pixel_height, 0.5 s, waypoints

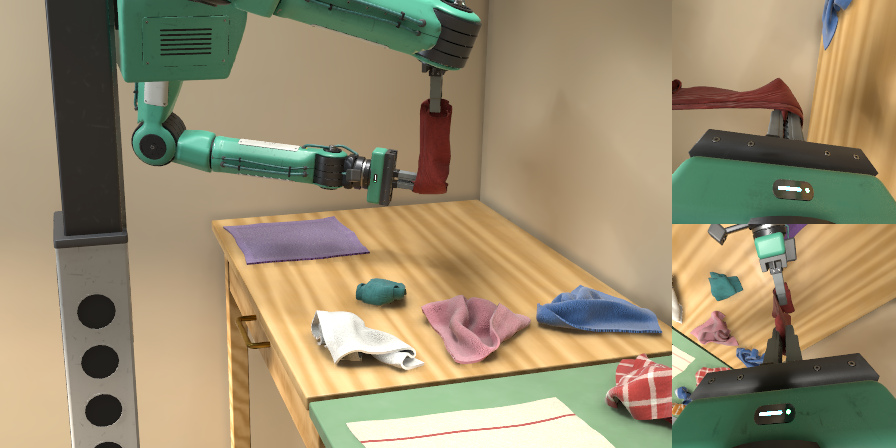R 202 366 1981, 0 100 -2, 22 2 97, 6. L 191 529 1979, 97 10 -21, -10 99 1, 4. Base. Camera 846, 0 30 95, 100 0 0

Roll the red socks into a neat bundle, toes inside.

R434106477500500501499 L426182317514502496499 B500500500
